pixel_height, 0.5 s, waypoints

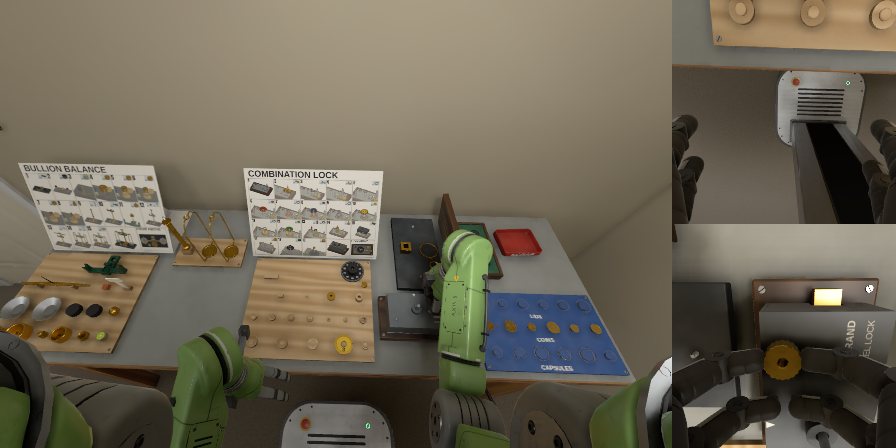R 272 741 304, 0 100 0, -2 0 -100, 20, tips 19 -19 131, 18 18 131, -18 11 129, -18 -10 129. L -183 693 87, 0 100 0, 100 0 -2, 126, tips 18 74 147, 18 -74 147, -18 -74 147, -18 74 147. Base. Camera 813, 0 79 61, 100 0 0

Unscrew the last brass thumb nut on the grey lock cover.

R433298077500491500506t500497500i500503500m500502499r500499499 L251385121500500500500 B500500500
